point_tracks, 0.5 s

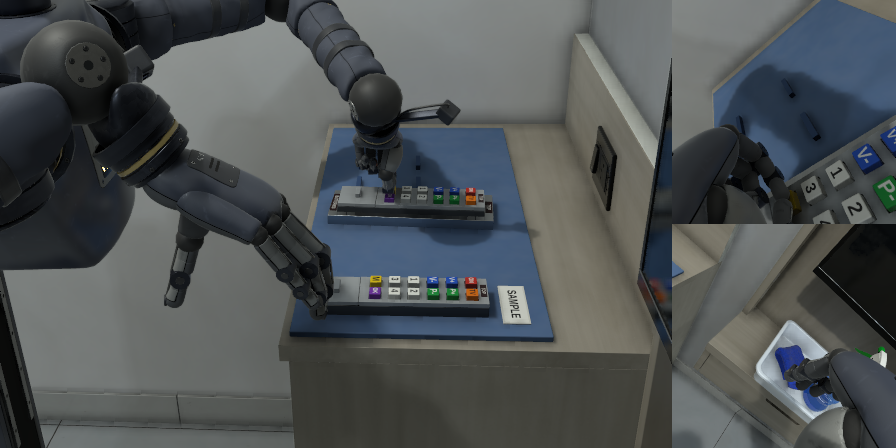R -74 56 721, 3 89 46, 100 -3 -1, 96, tips 15 -12 123, 21 106 124, 4 106 125, -13 107 122, -28 104 102. L 84 -53 1388, 4 87 50, -8 50 -86, 0, tips 17 -39 105, 19 -52 106, 7 -43 73, -10 -40 65, -21 -39 59. Base. Camera 643, -3 -88 -47
0: (232.9, 157.3, 0.665)
1: (174.6, 293.1, 0.722)
2: (315.3, 289.6, 0.720)
3: (0.015, -0.012, 0.123)
4: (0.021, 0.106, 0.124)
5: (0.004, 0.106, 0.125)
6: (-0.013, 0.107, 0.122)
7: (-0.028, 0.104, 0.102)
10: (387.9, 119.5, 1.329)
11: (388.1, 192.5, 1.380)
12: (388.5, 186.7, 1.397)
13: (0.017, -0.039, 0.105)
14: (0.019, -0.052, 0.106)
15: (0.007, -0.043, 0.073)
16: (-0.010, -0.040, 0.065)
17: (-0.021, -0.039, 0.059)
base: (0.000, 0.000, 0.000)

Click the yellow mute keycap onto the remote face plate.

0: (231.8, 157.2, 0.665)
1: (173.7, 293.2, 0.721)
2: (314.5, 289.6, 0.720)
10: (387.6, 107.5, 1.321)
11: (387.7, 181.6, 1.371)
12: (388.2, 175.8, 1.388)
13: (0.017, -0.032, 0.108)
14: (0.018, -0.062, 0.108)
15: (0.007, -0.043, 0.071)
16: (-0.010, -0.040, 0.062)
17: (-0.021, -0.040, 0.058)
